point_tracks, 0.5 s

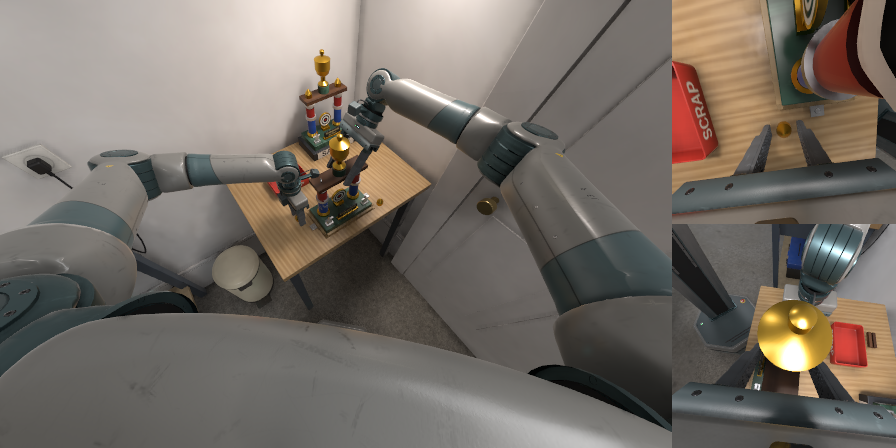R 10 -162 710, -43 70 57, -58 -70 42, 80. L -141 -25 844, 0 51 86, 58 70 -41, 47. Base. Camera 728, 0 -51 -86
0: (356.6, 137.4, 0.641)
1: (347.7, 181.9, 0.689)
2: (329.3, 162.7, 0.731)
10: (292.4, 196.9, 0.740)
11: (302.1, 222.5, 0.830)
12: (293.1, 210.3, 0.857)
base: (0.000, 0.000, 0.000)

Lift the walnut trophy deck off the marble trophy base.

0: (356.7, 136.6, 0.639)
1: (344.5, 178.0, 0.694)
2: (332.2, 165.2, 0.722)
